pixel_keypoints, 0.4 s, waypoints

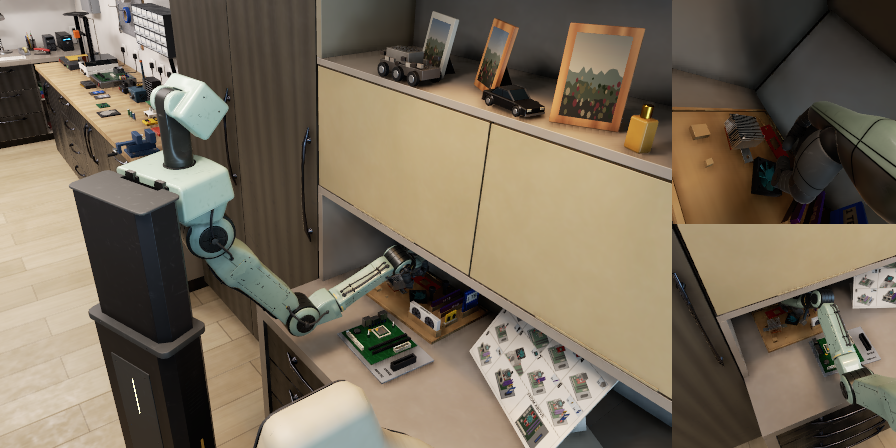R 267 194 1907, 24 74 63, 37 -67 65, 3, tips 22 40 129, 24 72 131, 8 53 90, -13 49 80. Base. Camera 1148, 1 -88 -47

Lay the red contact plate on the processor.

R588537542582580535588574537t500499499i500500500m499500500r500500500 B500500500
